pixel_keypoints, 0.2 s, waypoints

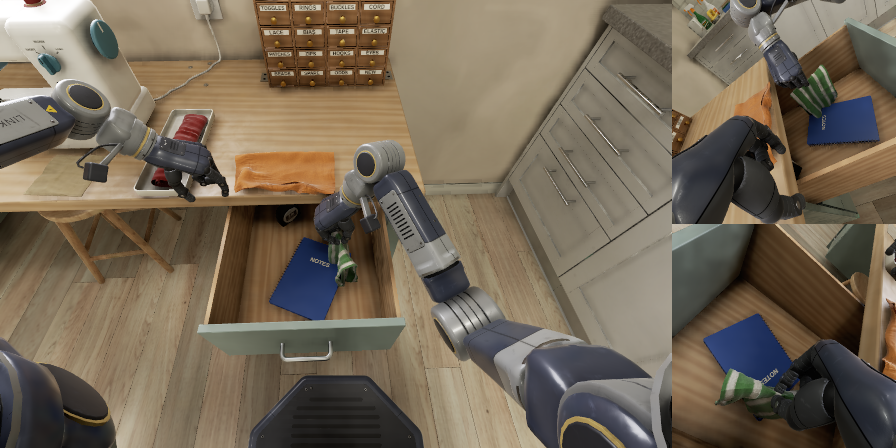R 9 36 682, 22 56 80, -97 13 18, 0, tips 16 39 123, 18 54 124, 6 45 63, -10 43 56, -22 42 51. L -269 -62 620, 5 56 82, -99 16 -5, 35, tips 15 -12 124, 15 -82 125, 7 -44 74, -10 -40 66, -21 -39 59. Base. Head 0 55. Camera 744, 0 -57 -82

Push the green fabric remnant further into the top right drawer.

R487476500505521500497523501t502516494i501484493m500499501r499499500l501499501 L344389500360458500384451500t500500500i500500500m500500499r500500500l499500499
